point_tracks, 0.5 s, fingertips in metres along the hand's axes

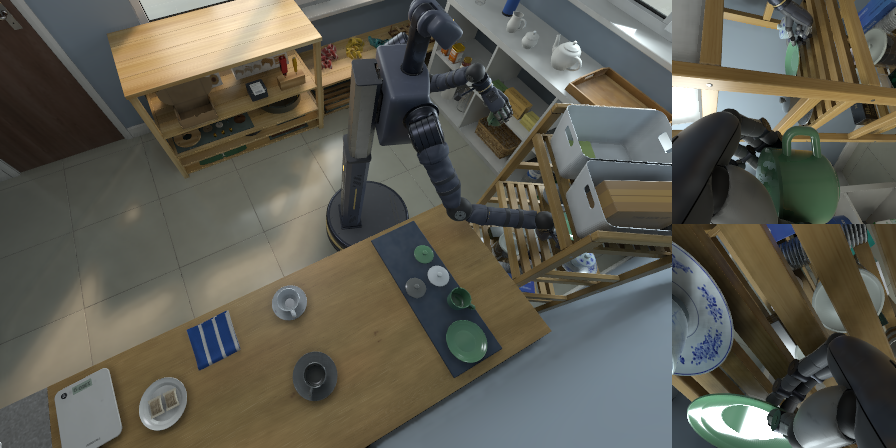R 941 30 1344, 93 -12 34, -24 49 83, 0, tips 14 39 124, 22 52 125, 5 54 125, -10 43 56, -22 41 51. L 704 -476 1396, 60 23 77, -34 -80 50, 65, tips 15 -7 124, 21 -85 126, 4 -88 125, -12 -86 122, -27 -89 109. Base. Camera 1201, 1 -45 -89
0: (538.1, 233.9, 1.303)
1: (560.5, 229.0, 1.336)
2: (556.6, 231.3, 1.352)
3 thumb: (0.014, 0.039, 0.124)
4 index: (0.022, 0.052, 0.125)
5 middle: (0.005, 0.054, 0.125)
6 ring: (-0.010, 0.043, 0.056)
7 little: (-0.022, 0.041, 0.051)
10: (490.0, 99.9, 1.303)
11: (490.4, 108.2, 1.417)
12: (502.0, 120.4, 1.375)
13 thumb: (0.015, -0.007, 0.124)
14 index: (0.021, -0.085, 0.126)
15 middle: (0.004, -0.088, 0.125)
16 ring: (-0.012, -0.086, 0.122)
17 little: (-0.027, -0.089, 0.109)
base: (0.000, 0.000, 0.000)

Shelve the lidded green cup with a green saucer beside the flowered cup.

0: (539.6, 233.5, 1.304)
1: (562.1, 228.6, 1.336)
2: (558.1, 230.9, 1.353)
3 thumb: (0.018, 0.061, 0.115)
4 index: (0.020, 0.041, 0.120)
5 middle: (0.005, 0.046, 0.122)
7 little: (-0.021, 0.041, 0.052)
10: (489.8, 99.8, 1.303)
11: (491.2, 109.2, 1.413)
12: (500.7, 119.2, 1.378)
13 thumb: (0.015, -0.028, 0.122)
14 index: (0.021, -0.074, 0.125)
15 middle: (0.004, -0.082, 0.125)
16 ring: (-0.012, -0.082, 0.122)
17 little: (-0.027, -0.090, 0.109)
